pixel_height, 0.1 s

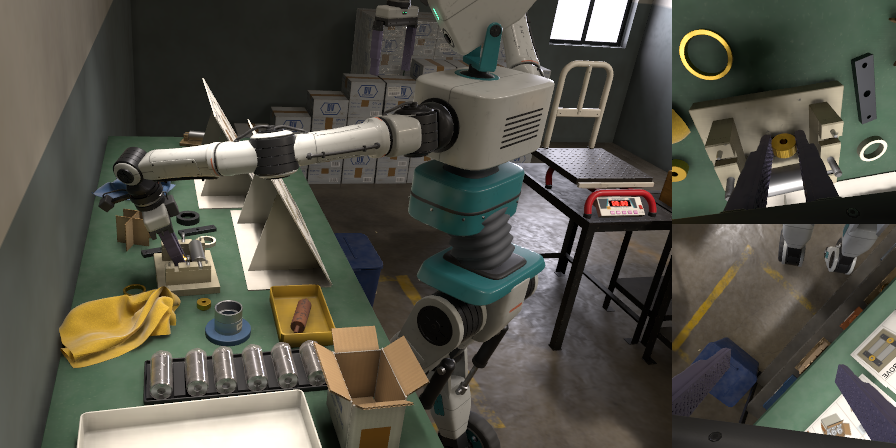R 185 372 1818, 0 100 0, -69 0 -73, 128. L -286 728 1279, 30 93 23, -34 -12 93, 28. Base. Camera 769, 4 43 90, 100 -9 0

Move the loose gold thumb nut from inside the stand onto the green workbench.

R390067397 L179250063500500500473 B500500500
